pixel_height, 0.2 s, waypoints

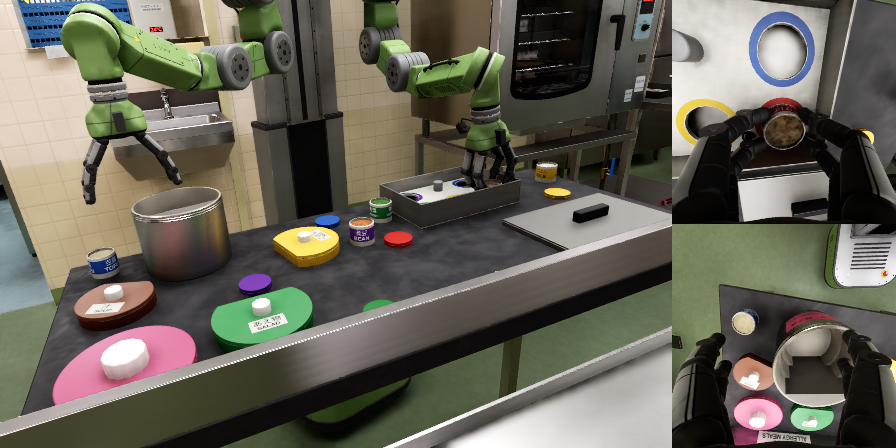R -388 219 763, 0 100 0, 84 0 55, 126, tips 18 -74 147, 18 74 147, -18 74 147, -18 -74 147. L 329 331 956, 15 99 6, 89 -16 42, 29, tips 19 22 146, 18 -23 146, -18 -24 146, -18 24 146. Base. Camera 376, -3 39 92, 100 7 0

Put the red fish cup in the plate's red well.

R132184157500500500500i500500500 L489183045501500500485t500498499i500503499m500503499r500497499 B500500500
